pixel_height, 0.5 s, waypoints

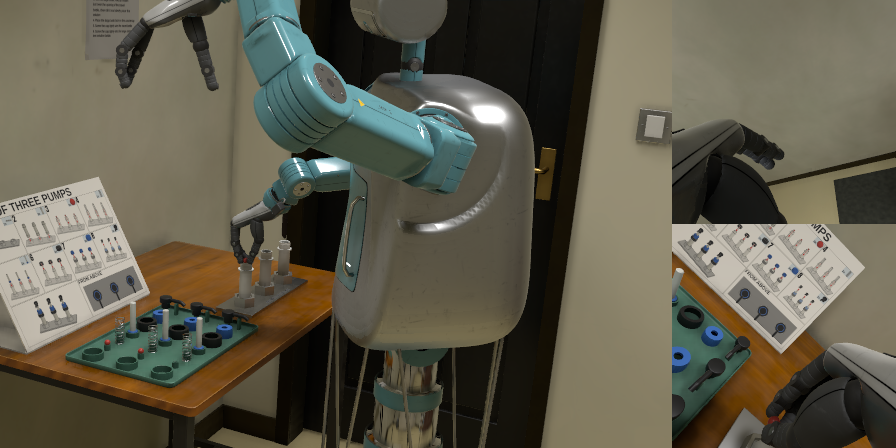R -158 621 1976, 0 100 0, -92 0 39, 2, tips 15 37 124, 21 57 126, 4 52 124. L -221 156 1294, 0 100 0, 99 0 11, 96, tips 15 12 123, 21 -106 124, 4 -106 125. Base. Camera 761, 2 26 97, 100 -7 0

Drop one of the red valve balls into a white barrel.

R274237141501500500498t504511496i499489496m500499500 L168079605 B500500500
